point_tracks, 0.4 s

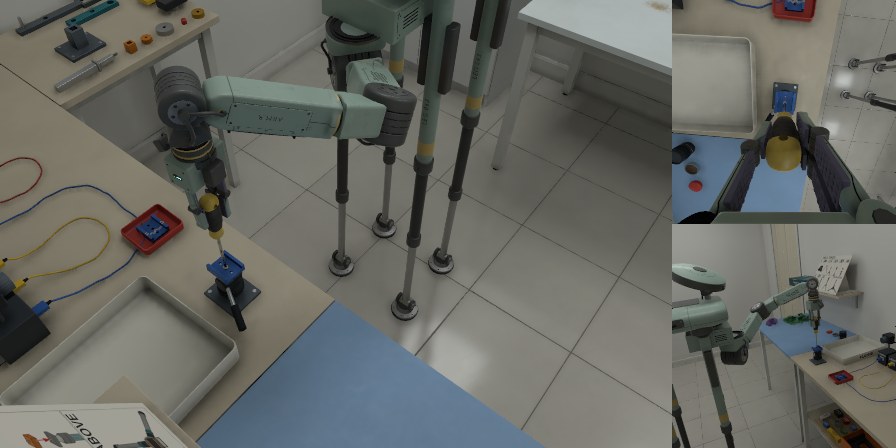R -220 -21 1025, 1 65 76, 57 -63 53, 31. Base. Camera 1025, -1 -65 -76
0: (195.8, 160.9, 0.934)
1: (199.0, 220.1, 1.012)
2: (218.8, 202.1, 1.039)
base: (0.000, 0.000, 0.000)

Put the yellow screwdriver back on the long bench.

0: (174.2, 137.7, 0.928)
1: (177.3, 197.9, 1.006)
2: (196.9, 185.7, 1.027)
